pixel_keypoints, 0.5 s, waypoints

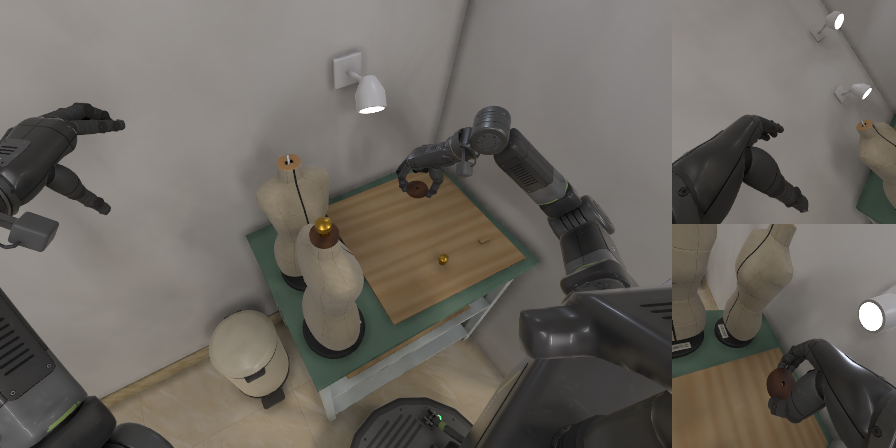R 195 -85 846, -1 62 78, -90 -35 27, 42, tips 15 17 124, 23 73 125, 6 75 125, -10 43 56, -22 42 51. L -314 -80 481, 12 4 99, -11 99 -3, 96, tips 15 12 123, 21 -106 124, 4 -106 125, -13 -107 122, -28 -104 102. Base. Camera 1640, -3 -60 -80

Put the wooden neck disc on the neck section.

R525318335532395363509394345t501514498i499494499m500493498r500500500l500500500 L183377499266474499277350499i500500500m500500500 B500500500
